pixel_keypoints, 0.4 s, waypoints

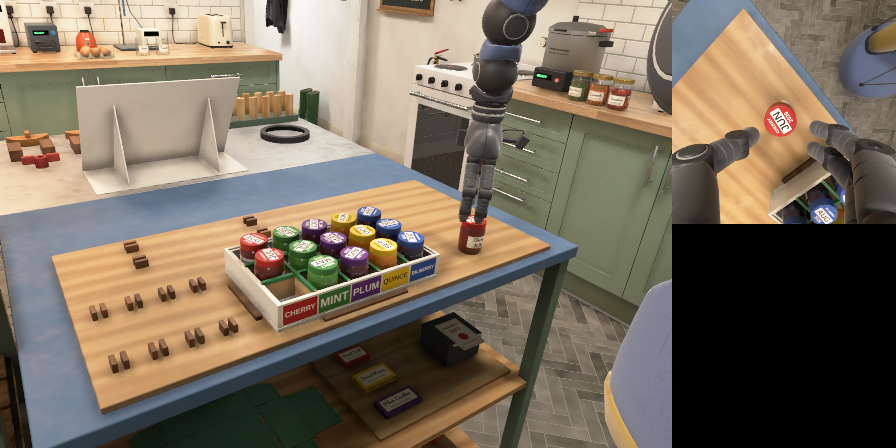R 278 -40 1055, -6 90 43, -20 41 -89, 64, tips 0 -44 177, 15 42 178, -15 42 178. Base. Camera 525, 5 -90 -43

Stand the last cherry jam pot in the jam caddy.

R648387506637459509640483504t500500500i500500500m500501501 B500500500
